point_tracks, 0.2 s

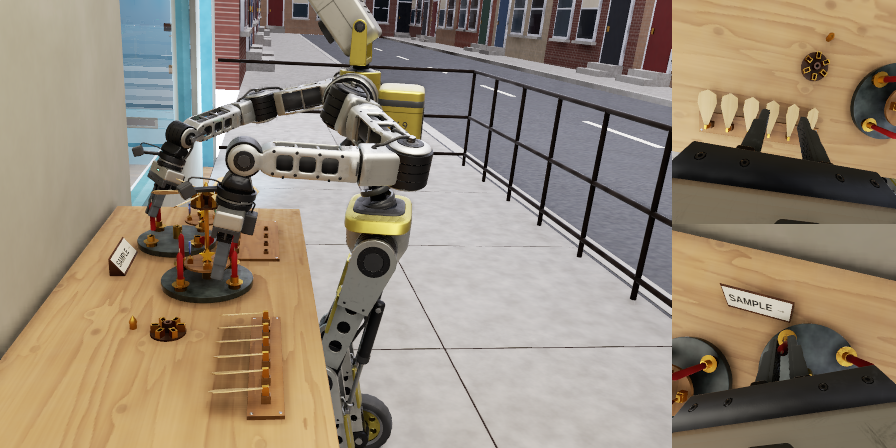R -470 -33 1550, -38 92 8, -56 -30 78, 12. L -209 77 1090, -26 92 30, -6 -32 94, 40. Base. Camera 610, 5 -94 -33
0: (167.8, 166.4, 1.540)
1: (153.0, 211.8, 1.538)
2: (148.9, 208.3, 1.563)
10: (232.4, 203.8, 1.054)
11: (220.4, 259.5, 1.118)
12: (216.2, 272.6, 1.061)
base: (0.000, 0.000, 0.000)

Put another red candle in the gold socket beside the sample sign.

0: (165.7, 169.5, 1.541)
1: (150.4, 214.6, 1.539)
2: (146.8, 211.4, 1.561)
10: (232.6, 203.6, 1.054)
11: (220.6, 259.2, 1.119)
12: (216.5, 272.3, 1.062)
